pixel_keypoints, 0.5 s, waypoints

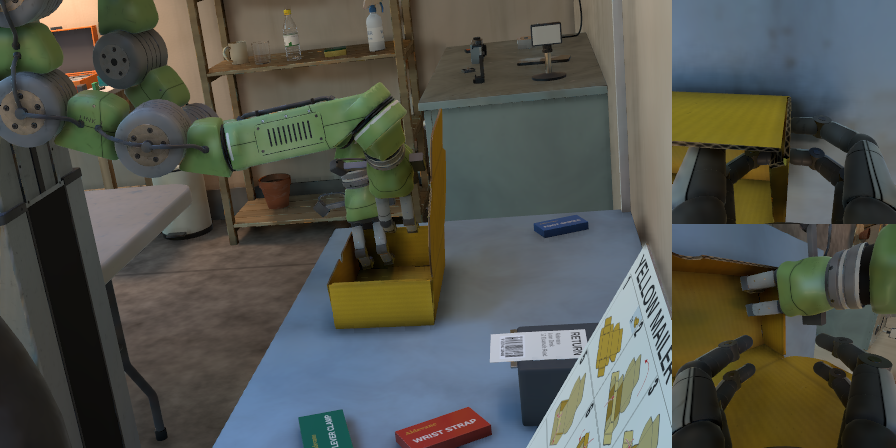R 107 -35 1545, 23 46 86, 3 -89 46, 69, tips 18 -42 146, 18 43 145, -18 43 145, -18 -43 145. L 81 72 1654, 26 94 23, 19 -28 94, 6, tips 19 12 126, 18 -10 125, -18 -10 126, -18 12 126. Base. Camera 594, -13 -94 -30

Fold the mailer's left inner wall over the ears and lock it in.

R566421554581486564577415550t500500499i500500500m500500500r500500500 L528463504547558502545563505t499491496i500514493m500515492r500484492 B500500501
